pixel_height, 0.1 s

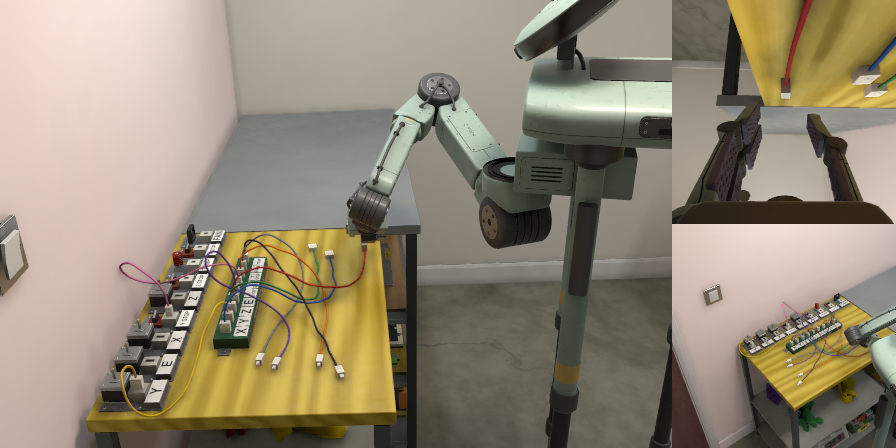R 36 689 1452, -2 59 81, -100 0 -3, 50. Base. Camera 754, -2 42 91, 100 5 0

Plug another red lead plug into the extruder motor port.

R364233053500499500468 B500500500
